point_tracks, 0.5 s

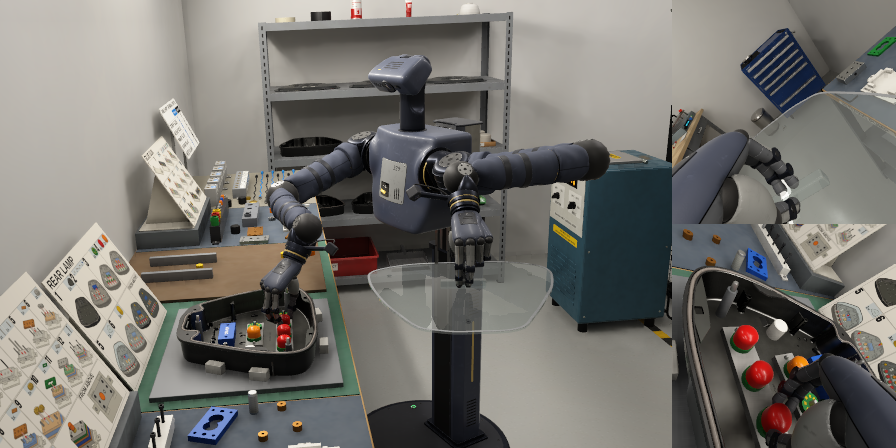R -125 223 1620, 4 96 29, -71 23 -67, 23, tips 14 28 124, 24 66 125, 6 67 125, -10 43 56, -22 42 51. L 252 109 1333, 4 99 11, 3 -11 99, 7, tips 15 -36 124, 24 -57 125, 6 -58 126, -10 -43 56, -22 -42 51. Base. Camera 734, -4 -96 -29
0: (279.9, 268.9, 1.585)
1: (289.7, 312.7, 1.635)
2: (276.0, 318.5, 1.606)
3: (0.014, 0.028, 0.124)
4: (0.024, 0.066, 0.125)
5: (0.006, 0.067, 0.125)
6: (-0.010, 0.043, 0.056)
7: (-0.022, 0.042, 0.051)
10: (461.1, 218.0, 1.320)
11: (461.0, 277.0, 1.346)
12: (463.1, 279.5, 1.319)
13: (0.015, -0.036, 0.124)
14: (0.024, -0.057, 0.125)
15: (0.006, -0.058, 0.126)
16: (-0.010, -0.043, 0.056)
17: (-0.022, -0.042, 0.051)
base: (0.000, 0.000, 0.000)

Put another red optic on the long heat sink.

0: (279.9, 270.2, 1.587)
1: (287.5, 314.9, 1.632)
2: (278.4, 318.8, 1.613)
3: (0.016, 0.045, 0.119)
4: (0.023, 0.057, 0.123)
5: (0.006, 0.058, 0.122)
6: (-0.011, 0.043, 0.056)
7: (-0.021, 0.041, 0.052)
10: (460.9, 216.8, 1.320)
11: (461.1, 276.2, 1.343)
12: (462.7, 278.0, 1.323)
13: (0.018, -0.056, 0.116)
14: (0.022, -0.047, 0.121)
15: (0.005, -0.049, 0.121)
16: (-0.010, -0.043, 0.055)
17: (-0.021, -0.041, 0.052)
